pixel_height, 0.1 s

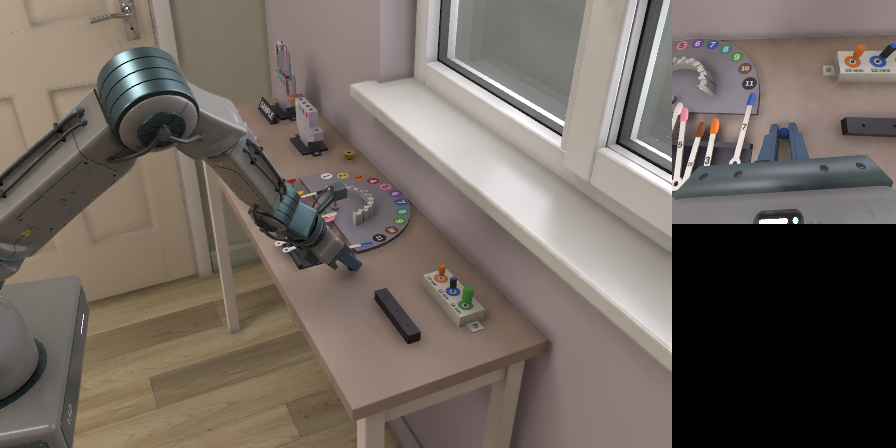R 9 744 997, 56 76 33, 50 1 -87, 14. Camera 772, -1 55 83, 100 3 0

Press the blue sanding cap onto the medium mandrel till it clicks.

R351244065500500500495
